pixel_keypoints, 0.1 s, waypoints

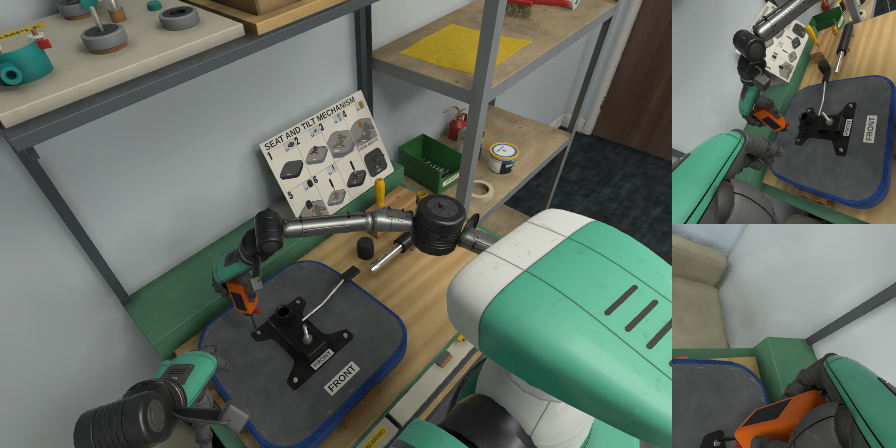R -214 154 964, 9 64 77, -100 5 8, 33, tips 27 21 124, 16 70 126, 4 67 125, -12 62 120, -28 86 110. L -175 260 629, 7 71 70, -2 70 -71, 96, tips 15 12 123, 21 -106 124, 4 -106 125, -13 -107 122, -28 -104 102. Base. Camera 1027, -8 -72 -69

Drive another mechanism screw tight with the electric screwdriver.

R387549486411595488394596487t491545480i504470489m501487494r501496498l500501499 L354706501 B500500500
